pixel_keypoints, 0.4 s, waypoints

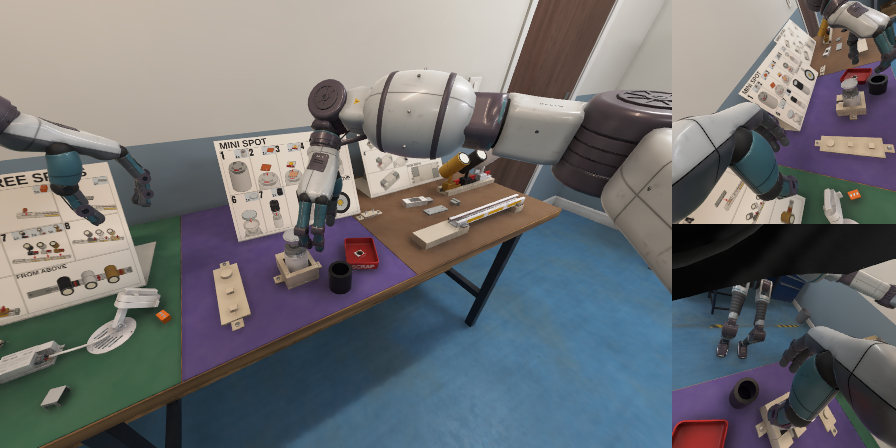R -29 13 525, -1 83 55, -34 51 -79, 70, tips 21 13 153, 34 103 155, 9 103 155. L -409 -35 457, 0 83 55, -43 50 -75, 55, tips 22 -20 153, 33 -95 155, 9 -95 155. Base. Camera 1259, 0 -83 -56

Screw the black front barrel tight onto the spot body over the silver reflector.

R502476547498527541506566541t500500500i500500500m500500500 L246372500t500500500i500500500m500499500 B500500500
